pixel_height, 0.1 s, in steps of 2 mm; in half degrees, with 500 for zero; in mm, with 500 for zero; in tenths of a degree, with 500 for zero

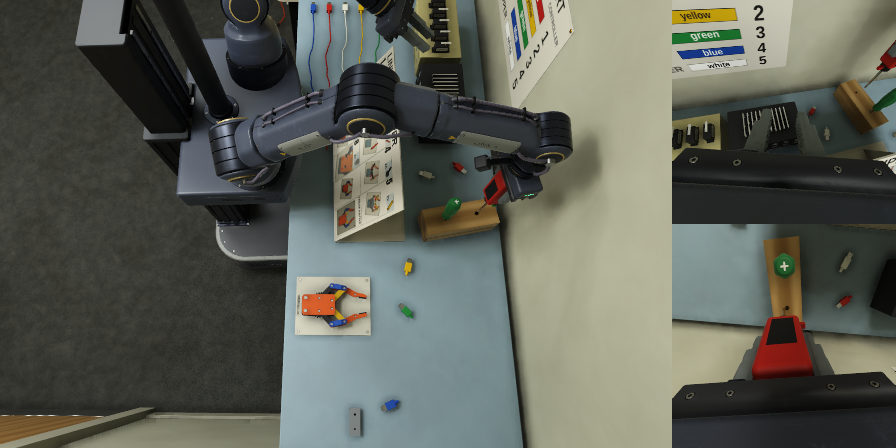R 350 857 344, 1 100 0, -17 0 99, 42. L 195 792 680, 76 61 -23, -28 0 -96, 28. Base. Camera 1917, -1 96 30, 100 1 0

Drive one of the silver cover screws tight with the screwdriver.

R488204533500502500490 L424039563 B500500500
